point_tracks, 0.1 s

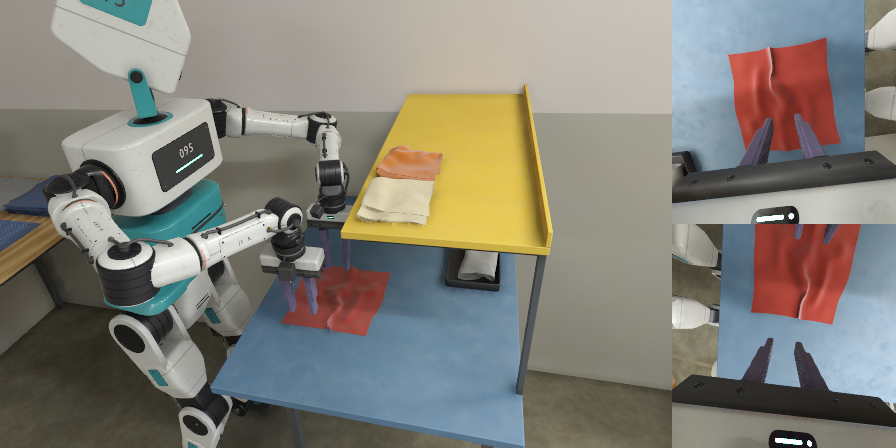R -75 188 1093, 11 79 60, 96 7 -27, 39. L 4 107 1267, 7 89 46, -96 -7 28, 40. Base. Camera 841, -9 -85 -52
0: (293.5, 266.8, 1.020)
1: (290.0, 303.9, 1.101)
2: (314.5, 307.0, 1.084)
10: (333.2, 223.1, 1.212)
11: (325.5, 262.3, 1.275)
12: (347.4, 264.5, 1.258)
base: (0.000, 0.000, 0.000)

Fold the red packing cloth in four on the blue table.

0: (299.7, 265.6, 1.039)
1: (295.7, 302.5, 1.119)
2: (319.9, 305.5, 1.102)
10: (335.3, 218.5, 1.230)
11: (327.5, 257.2, 1.294)
12: (349.1, 259.3, 1.277)
